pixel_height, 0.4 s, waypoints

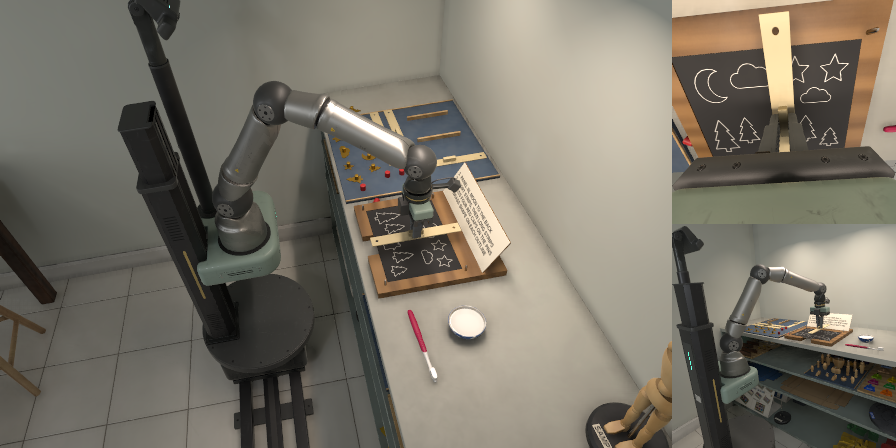R 130 938 893, 0 100 1, 17 1 -99, 11. Base. Camera 1010, -6 71 70, 100 8 0

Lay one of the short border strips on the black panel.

R424256070500500500490 B500500500
